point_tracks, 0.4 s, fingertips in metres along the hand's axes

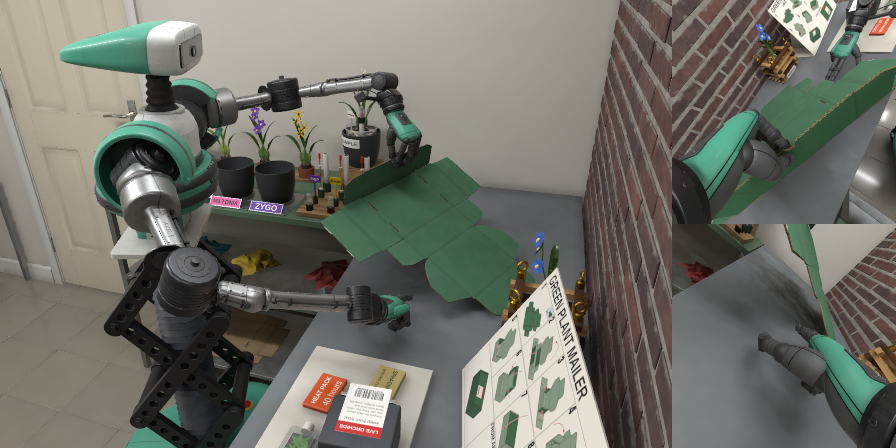R 116 248 1267, 16 79 59, 51 -58 64, 65, tips 75 69 91, 27 144 96, 5 153 102, -9 31 70, -16 36 61. L 166 -164 1501, -9 87 48, -61 -43 66, 0, tips 16 -36 123, 21 -48 125, 4 -46 123, -13 -47 122, -28 -48 110. Base. Camera 1650, -4 -89 -45
0: (380.0, 293.9, 1.196)
1: (377.1, 344.8, 1.240)
2: (393.8, 318.7, 1.294)
3 thumb: (0.075, 0.069, 0.091)
4 index: (0.027, 0.144, 0.096)
5 middle: (0.005, 0.153, 0.102)
6 ring: (-0.009, 0.031, 0.070)
7 little: (-0.016, 0.036, 0.061)
10: (402.9, 120.0, 1.443)
11: (393.7, 161.2, 1.507)
12: (398.8, 163.9, 1.494)
13 thumb: (0.016, -0.036, 0.123)
14 index: (0.021, -0.048, 0.125)
15 middle: (0.004, -0.046, 0.123)
16 ring: (-0.013, -0.047, 0.122)
17 little: (-0.028, -0.048, 0.110)
base: (0.000, 0.000, 0.000)

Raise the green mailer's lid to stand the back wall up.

0: (379.8, 286.2, 1.188)
1: (376.9, 337.9, 1.231)
2: (393.8, 311.8, 1.286)
3 thumb: (0.076, 0.069, 0.091)
4 index: (0.027, 0.146, 0.095)
6 ring: (-0.010, 0.033, 0.067)
7 little: (-0.015, 0.035, 0.062)
10: (402.9, 120.0, 1.443)
11: (393.7, 161.2, 1.507)
12: (398.7, 163.8, 1.494)
13 thumb: (0.019, -0.071, 0.105)
14 index: (0.018, -0.023, 0.111)
15 middle: (0.005, -0.035, 0.116)
